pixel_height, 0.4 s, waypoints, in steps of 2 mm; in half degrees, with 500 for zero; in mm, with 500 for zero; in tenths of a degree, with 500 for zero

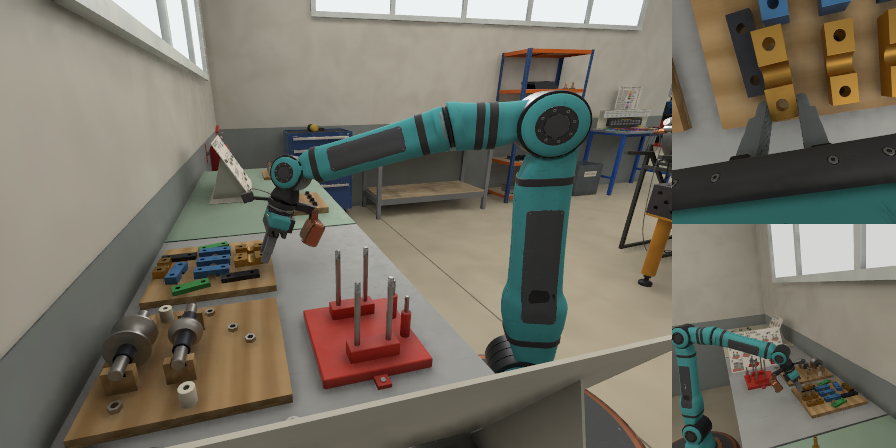R -188 374 809, -35 93 -10, -29 0 96, 28. Base. Camera 1282, 0 34 94, 100 1 0

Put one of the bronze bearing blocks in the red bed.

R273246480499433501472 B500500500
